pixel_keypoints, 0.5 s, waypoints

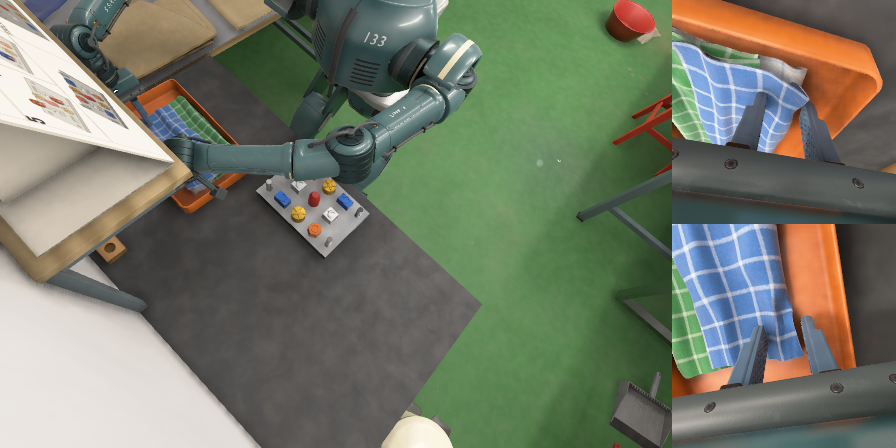R -478 -240 844, 13 54 83, -72 63 -29, 34. L -349 -107 813, -35 5 94, -71 64 -30, 34. Base. Camera 800, 16 -35 -92

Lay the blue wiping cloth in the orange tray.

R267282486 L346411485341437487360416487 B500500500
